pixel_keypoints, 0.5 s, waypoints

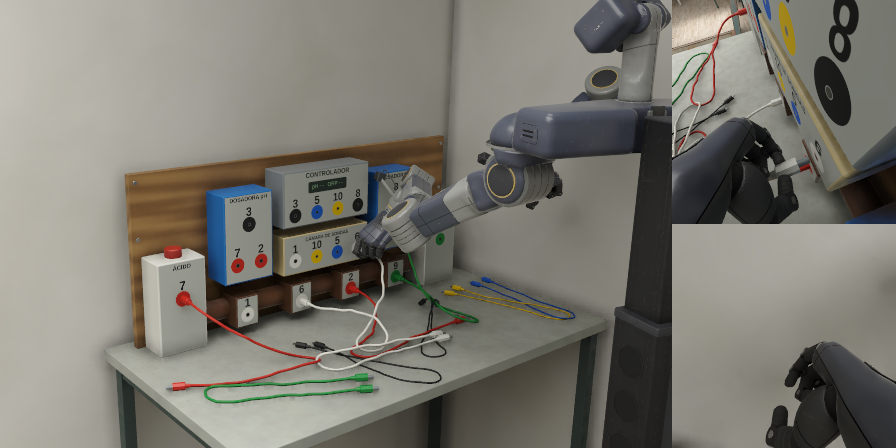R 524 -59 2060, 28 69 67, 75 -59 29, 13, tips 17 27 106, 17 67 107, 6 43 74, -10 40 66, -21 39 59. L 83 83 2097, -12 75 66, 76 -36 54, 1, tips 18 -35 105, 19 -59 107, 7 -45 63, -10 -43 56, -22 -42 51. Base. Camera 769, 1 -97 -26

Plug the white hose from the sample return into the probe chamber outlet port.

R698412500698470500709457501t500500500i500500500m500500501r500500499l500500500 L536493503531544502527546504t504477484i506526479m500501500r500500500l501500500 B500500500
